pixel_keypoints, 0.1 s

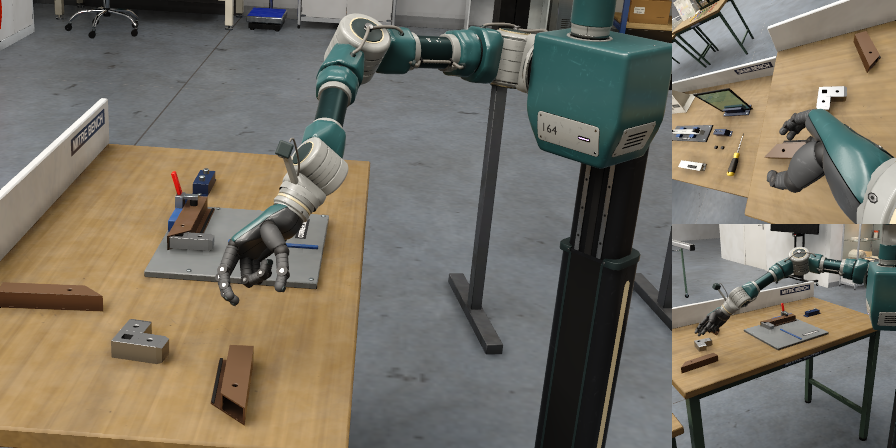R -117 95 1448, 7 85 -52, -95 22 24, 60, tips 15 10 124, 24 84 125, 6 84 125, -10 40 66, -21 39 59. Base. Camera 793, 5 -93 -37

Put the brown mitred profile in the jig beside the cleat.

R412495497441600506385610502t500500500i500500500m500501500r500500499l500500500 B500500500
